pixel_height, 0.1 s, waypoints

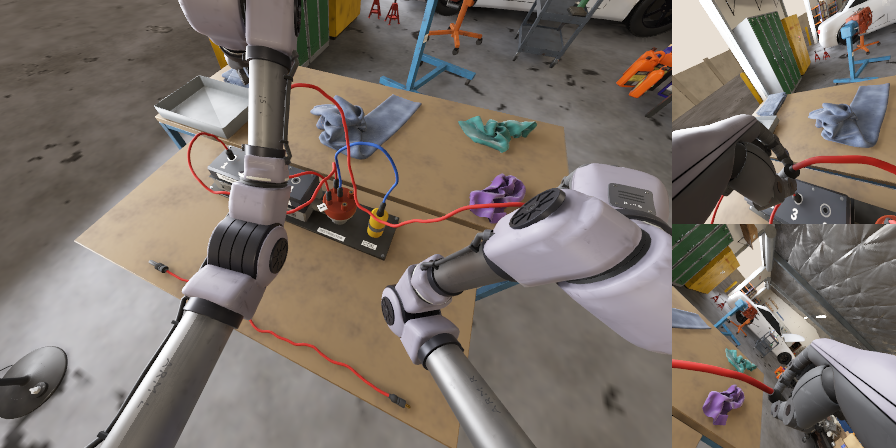R 349 285 203, 44 83 35, 37 -52 77, 3, tips 15 33 124, 21 57 125, 5 45 63, -12 43 56, -28 40 51. L -130 275 489, 15 98 9, 31 4 -95, 3, tips 14 -33 124, 21 -57 125, 5 -45 63, -12 -43 56, -28 -40 51. Base. Head 0 59. Camera 697, 0 86 51, 100 0 0

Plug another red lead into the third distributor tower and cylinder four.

R560205412499501499497t506523491i498479490m500499501r500500500l500500500 L276094423500500500497t505481493i498519491m500500500r500500500l500501501 B500500500 E501500
